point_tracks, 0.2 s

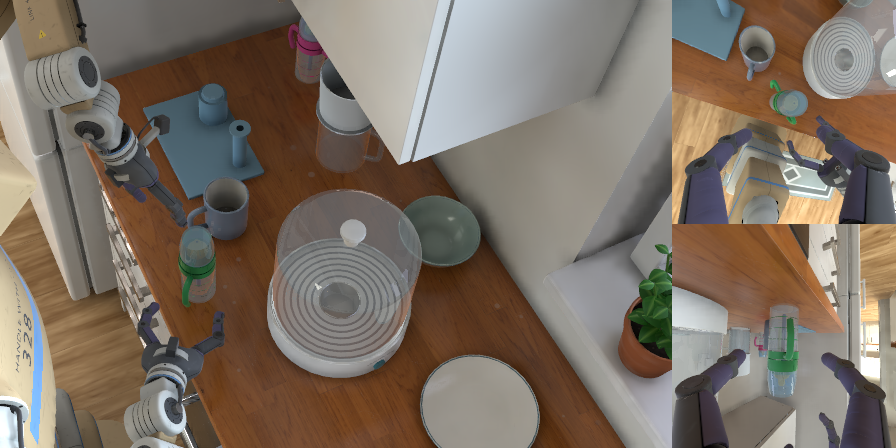R -243 146 1613, 6 -56 83, -99 -14 -2, 89, tips 0 -53 146, 0 52 147. L -273 -26 1538, 24 54 81, 76 41 -50, 75, tips 0 46 146, 0 -45 146. Base. Camera 1537, 9 -55 -83
0: (170.3, 363.3, 1.514)
1: (218.3, 317.8, 1.614)
2: (151.8, 308.6, 1.612)
3: (0.000, -0.053, 0.146)
4: (0.000, 0.052, 0.147)
10: (126.8, 160.5, 1.441)
11: (179.4, 218.7, 1.515)
12: (138.0, 194.0, 1.562)
13: (0.000, 0.046, 0.146)
14: (0.000, -0.045, 0.146)
base: (0.000, 0.000, 0.000)

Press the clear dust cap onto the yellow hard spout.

0: (169.9, 364.4, 1.513)
1: (217.6, 318.6, 1.613)
2: (151.3, 309.5, 1.611)
3: (0.000, -0.054, 0.146)
10: (113.5, 157.5, 1.435)
11: (171.4, 213.3, 1.507)
12: (127.9, 193.2, 1.555)
14: (0.000, -0.046, 0.146)
